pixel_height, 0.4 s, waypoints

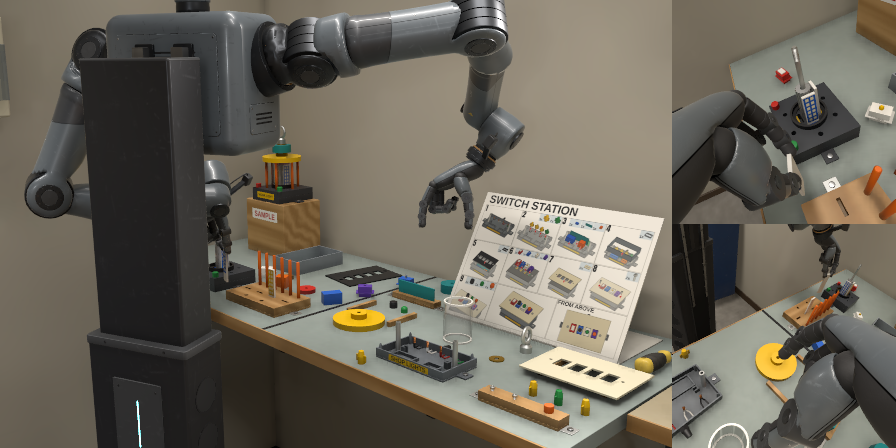R 225 338 1551, -9 95 -31, -91 5 42, 53, tips 17 -1 124, 28 94 125, 6 44 75, -13 40 66. L -278 453 1807, 30 94 16, 67 -8 -74, 6, tips 16 -30 123, 25 -62 125, 6 -44 66, -13 -41 58. Base. Camera 581, 0 21 98, 100 1 0

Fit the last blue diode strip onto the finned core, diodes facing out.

R445220243500500500500t500500500i500500500m500500500r500500500 L200240138500543500494t503488496i499512496m500499498r500499499 B500500500
